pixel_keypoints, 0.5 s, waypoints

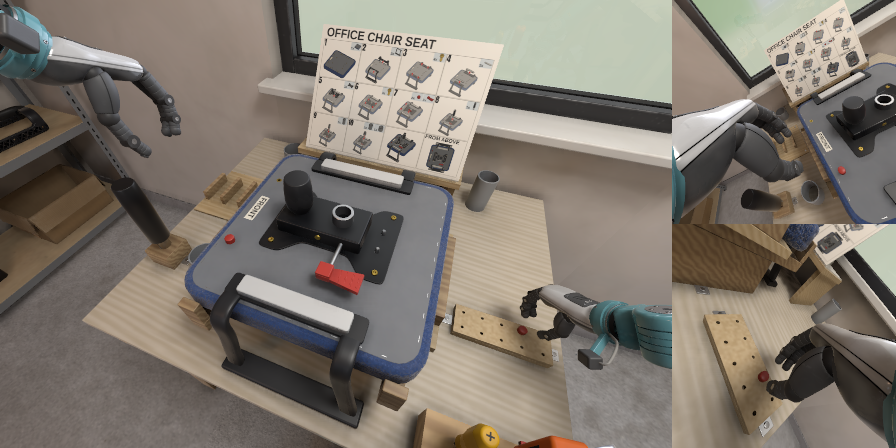R 405 200 591, 0 67 75, -15 -74 66, 27, tips 16 25 124, 23 68 125, 6 67 125. L -255 -124 414, 21 70 69, -26 72 -65, 41, tips 15 -19 124, 23 -74 125, 6 -75 126. Base. Camera 646, 0 -67 -75

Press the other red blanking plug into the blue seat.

R719615553t500500500i500501500m500500500 L254227500t500500500i500500500m500500500 B500500500
